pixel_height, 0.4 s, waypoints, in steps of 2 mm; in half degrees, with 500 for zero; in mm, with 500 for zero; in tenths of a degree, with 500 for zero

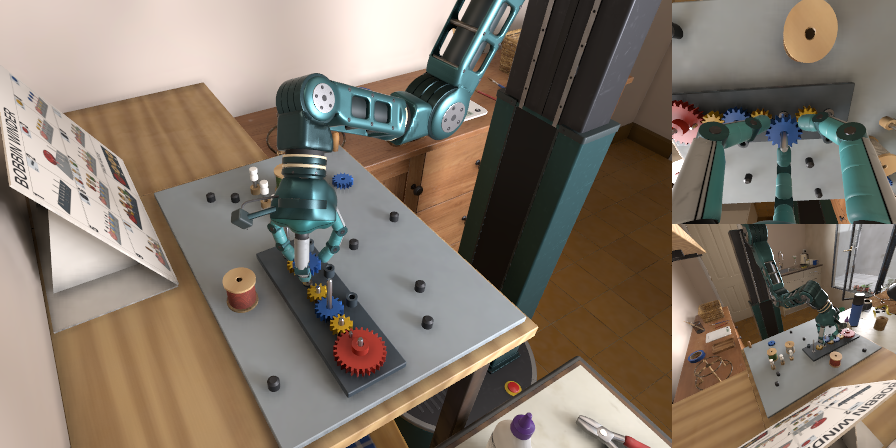R -37 538 526, 0 100 1, 5 -1 100, 39, tips 0 -27 151, 24 14 152, -24 14 152. Base. Camera 1537, 1 66 75, 100 -1 0

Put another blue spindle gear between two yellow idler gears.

R306270488500500500485t500506498i491495497m509495497 B500500500
